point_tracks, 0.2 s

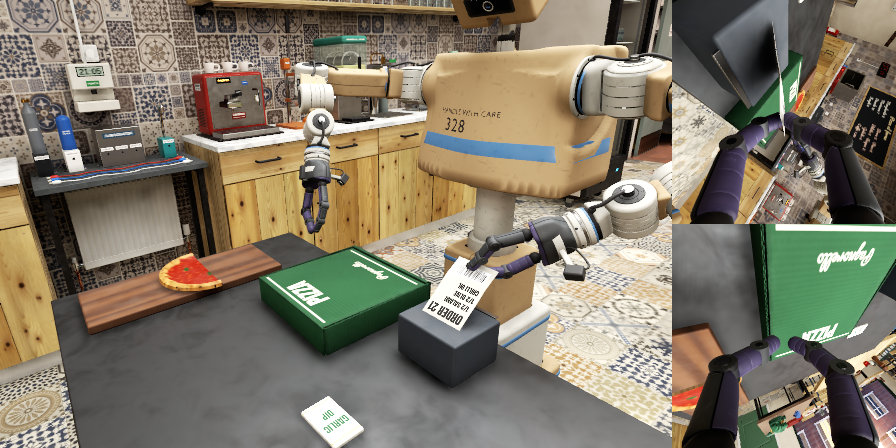R -49 5 956, -3 98 -19, 52 -15 -84, 8, tips 0 -12 146, 0 12 147. L 232 70 705, -87 39 31, -50 -64 -59, 0, tips 0 6 145, 0 -6 146. Base. Camera 465, -4 -94 -35
0: (315.3, 173.5, 0.979)
1: (310.2, 225.9, 0.967)
2: (316.1, 224.2, 0.944)
3: (0.000, -0.012, 0.146)
4: (0.000, 0.012, 0.147)
10: (550.3, 238.1, 0.668)
11: (473.9, 262.2, 0.699)
12: (477.6, 269.3, 0.711)
13: (0.000, 0.006, 0.145)
14: (0.000, -0.006, 0.146)
base: (0.000, 0.000, 0.000)

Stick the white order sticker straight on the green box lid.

0: (315.3, 173.5, 0.979)
1: (310.1, 225.9, 0.967)
2: (316.0, 224.2, 0.944)
10: (533.0, 221.8, 0.673)
11: (458.0, 246.7, 0.705)
12: (462.0, 253.9, 0.717)
13: (0.000, -0.005, 0.140)
14: (0.000, 0.012, 0.137)
